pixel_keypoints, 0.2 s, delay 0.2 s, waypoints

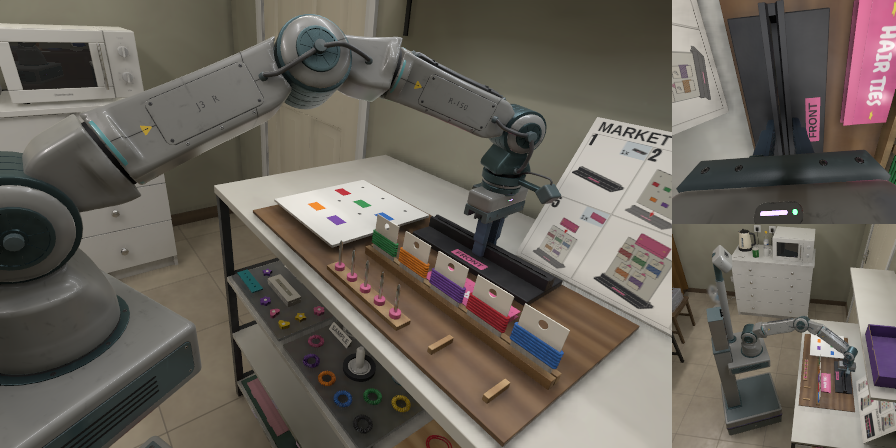R 281 43 742, -5 88 47, -82 23 -52, 23. Base. Camera 409, 5 -88 -47

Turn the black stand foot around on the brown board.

R662446500651530496641537503 B500500500
